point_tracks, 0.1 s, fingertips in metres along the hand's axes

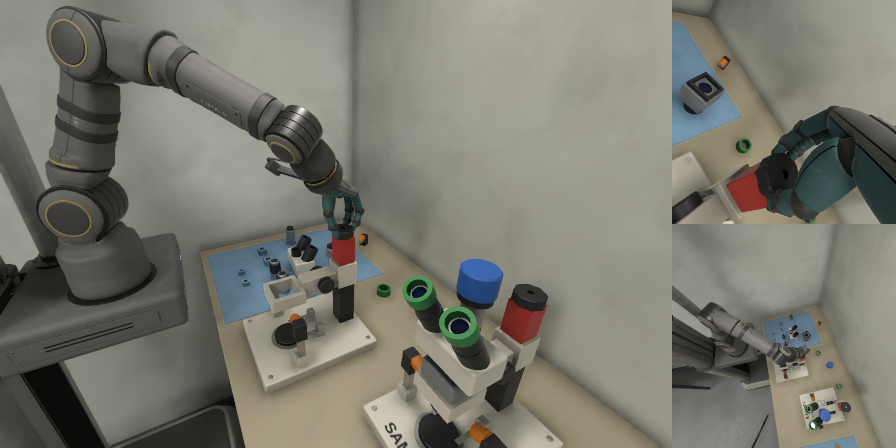R 9 7 604, 0 90 44, 72 -30 62, 30, tips 1 17 103, 18 57 105, 3 61 105. Base. Camera 1284, -1 -90 -44
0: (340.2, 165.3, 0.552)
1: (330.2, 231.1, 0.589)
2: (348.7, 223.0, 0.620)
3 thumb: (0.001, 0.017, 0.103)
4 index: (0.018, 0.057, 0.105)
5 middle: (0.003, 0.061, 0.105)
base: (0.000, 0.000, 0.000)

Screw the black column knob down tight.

0: (342.4, 165.3, 0.547)
1: (334.7, 229.2, 0.593)
2: (350.4, 225.7, 0.606)
3 thumb: (0.018, 0.058, 0.085)
4 index: (0.016, 0.036, 0.097)
5 middle: (0.004, 0.045, 0.099)
